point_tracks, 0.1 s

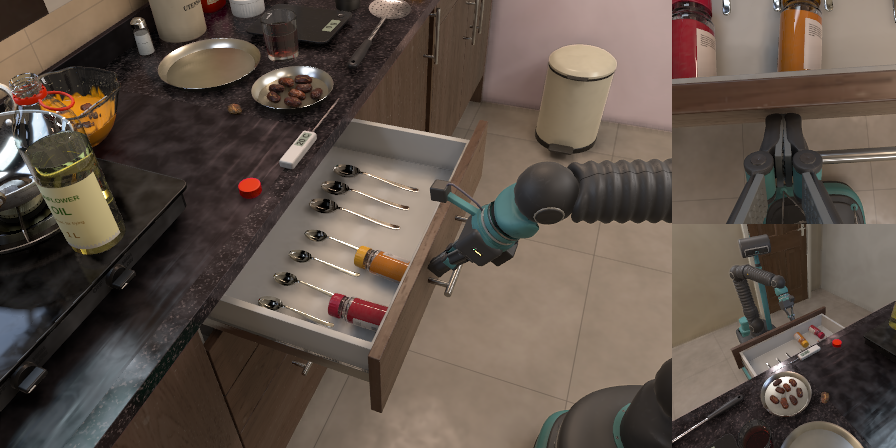R 164 66 933, -45 45 77, 43 -64 63, 0. Camera 778, -7 -73 -68
0: (488.0, 230.9, 0.841)
1: (436.5, 268.9, 0.927)
2: (440.6, 260.2, 0.940)

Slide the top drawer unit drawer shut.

0: (460.4, 232.9, 0.859)
1: (406.0, 261.8, 0.946)
2: (410.9, 253.4, 0.958)
